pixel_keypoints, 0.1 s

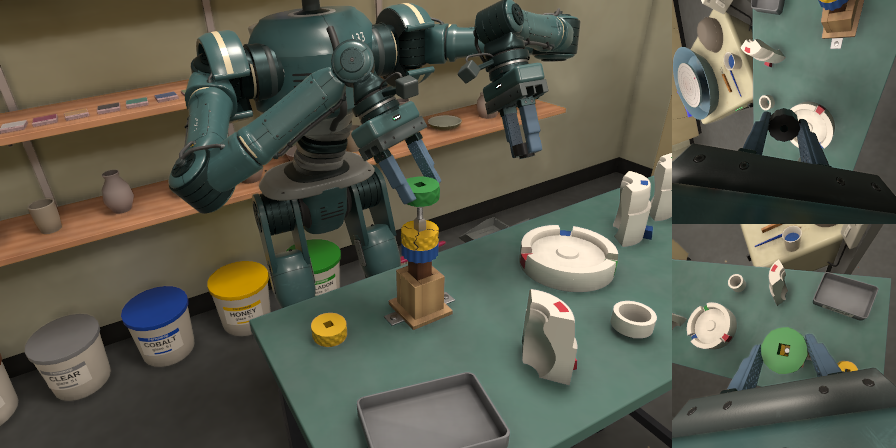R 127 -57 763, 49 87 7, -67 42 -62, 59. L 310 -125 820, 21 98 -1, -19 5 98, 37. Base. Camera 580, -8 -86 -50

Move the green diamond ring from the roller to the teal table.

R539335481591428479563455482 L672278500679389497696380504 B500500500
